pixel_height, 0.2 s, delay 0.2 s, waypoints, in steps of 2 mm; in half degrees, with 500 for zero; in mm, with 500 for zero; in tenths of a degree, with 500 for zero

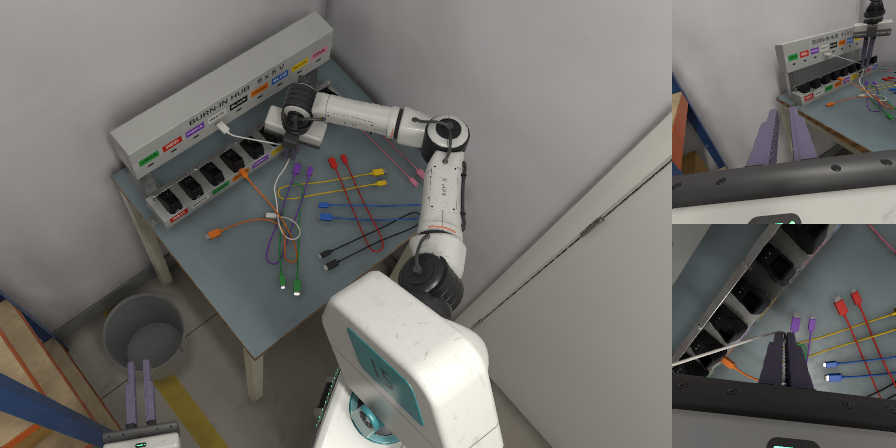R 36 1377 776, -4 99 10, 96 6 -27, 5. L -241 1288 242, -18 17 97, 98 3 18, 16. Base. Camera 2254, 10 91 40, 99 -10 0

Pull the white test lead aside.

R291153437500501498502 L139367483500500500500
